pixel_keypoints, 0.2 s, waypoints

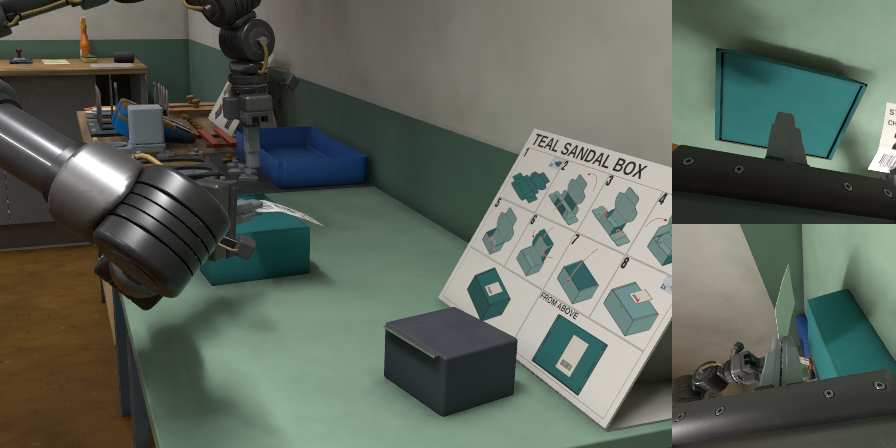R -126 -24 1244, 49 -17 85, -7 97 24, 0. L -147 -112 1444, 2 96 28, 39 26 -89, 0. Base. Camera 463, 1 -96 -27

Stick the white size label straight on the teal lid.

R349479548400454544399468543 L413302500 B500500500
